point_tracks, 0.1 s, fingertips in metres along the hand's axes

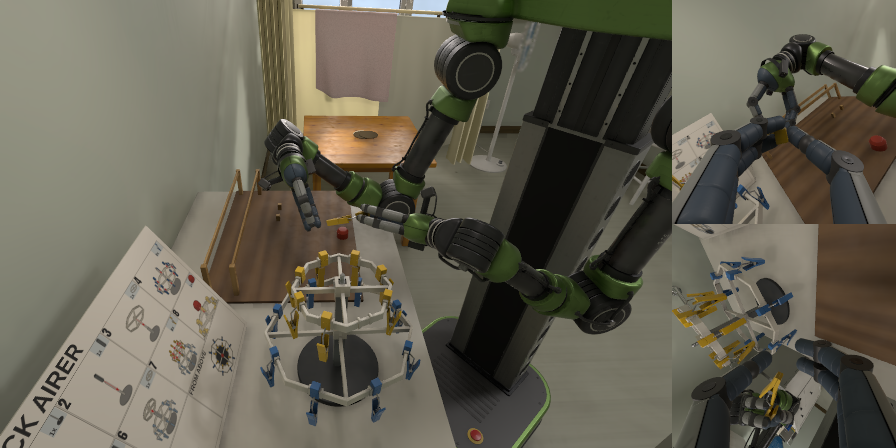R -54 -6 816, 33 94 -12, 0 13 99, 25, tips 0 -22 145, 12 21 147, -12 21 147. L 65 -21 786, -89 -26 38, 39 2 92, 3, tips 0 10 145, 12 -7 146, -12 -12 146. Base. Camera 662, 3 -81 -58
0: (293.0, 169.7, 0.830)
1: (309.4, 218.8, 0.794)
2: (310.8, 221.6, 0.838)
3 thumb: (0.000, -0.022, 0.145)
4 index: (0.012, 0.021, 0.147)
5 middle: (-0.012, 0.021, 0.147)
10: (421.7, 228.1, 0.741)
11: (367.8, 213.2, 0.797)
12: (364.4, 212.7, 0.775)
13 thumb: (0.000, 0.010, 0.145)
14 index: (0.012, -0.007, 0.146)
15 middle: (-0.012, -0.012, 0.146)
base: (0.000, 0.000, 0.000)

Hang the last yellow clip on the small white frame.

0: (292.9, 169.8, 0.830)
1: (309.4, 218.9, 0.793)
2: (310.8, 221.7, 0.838)
10: (435.4, 198.4, 0.707)
11: (376.1, 184.8, 0.752)
12: (374.0, 184.1, 0.733)
13 thumb: (0.000, 0.004, 0.142)
14 index: (0.012, -0.006, 0.145)
15 middle: (-0.012, -0.004, 0.143)
